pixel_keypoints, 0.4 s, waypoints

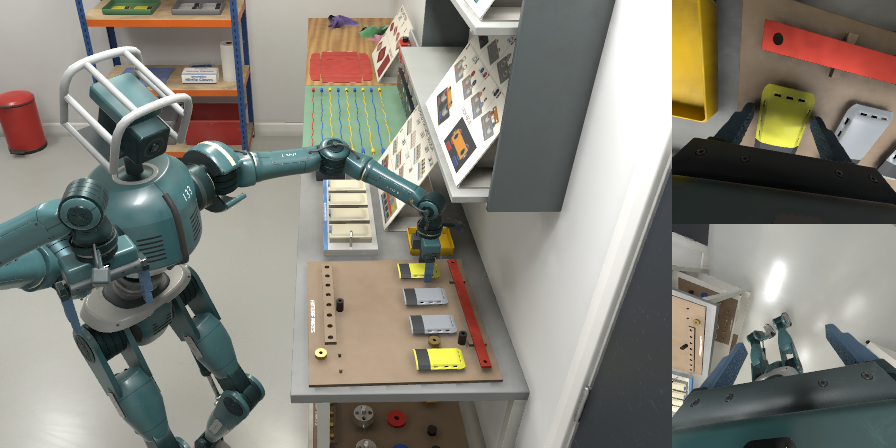R -373 143 1015, 0 83 56, -80 33 -49, 110. L 251 125 1718, -1 83 56, 4 56 -83, 79. Base. Camera 1094, 1 -83 -56

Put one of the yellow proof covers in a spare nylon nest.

L591513500589574510586554491 B500500500
